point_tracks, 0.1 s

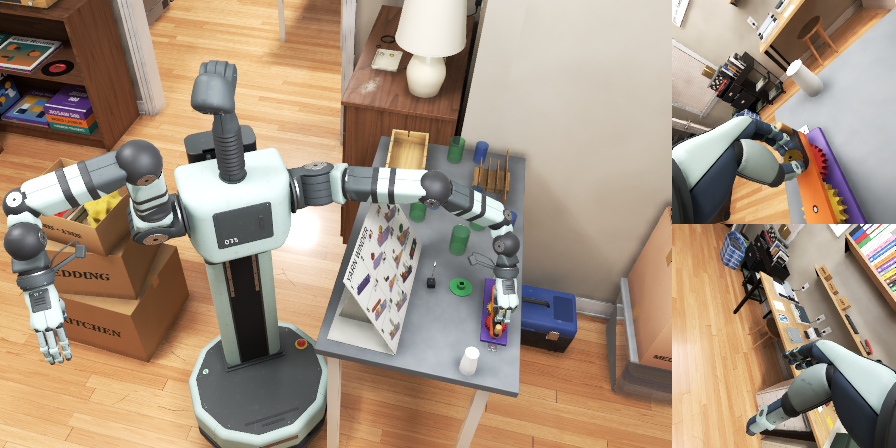R -530 218 1150, -1 71 71, 34 67 -66, 81, tips 13 -10 103, 18 89 104, 3 90 105, -11 90 102. L 444 247 1618, -1 70 72, -8 -71 70, 18, tips 15 -25 105, 19 -54 105, 5 -56 105, -8 -35 48. Base. Camera 1382, 1 -71 -71
0: (42.4, 297.0, 1.065)
1: (62.5, 315.0, 1.183)
2: (64.0, 356.1, 1.117)
3: (0.013, -0.010, 0.103)
4: (0.018, 0.089, 0.104)
5: (0.003, 0.090, 0.105)
6: (-0.011, 0.090, 0.102)
10: (506.3, 285.7, 1.532)
11: (495.0, 307.3, 1.631)
12: (498.7, 318.6, 1.605)
13: (0.015, -0.025, 0.105)
14: (0.019, -0.054, 0.105)
15: (0.005, -0.056, 0.105)
16: (-0.008, -0.035, 0.048)
base: (0.000, 0.000, 0.000)

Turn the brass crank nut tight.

0: (42.3, 297.6, 1.065)
1: (62.4, 315.5, 1.183)
2: (63.9, 356.7, 1.116)
10: (506.9, 286.5, 1.531)
11: (496.4, 310.4, 1.625)
12: (498.6, 317.1, 1.609)
13: (0.013, -0.046, 0.097)
14: (0.019, -0.050, 0.103)
15: (0.005, -0.049, 0.102)
16: (-0.009, -0.036, 0.047)
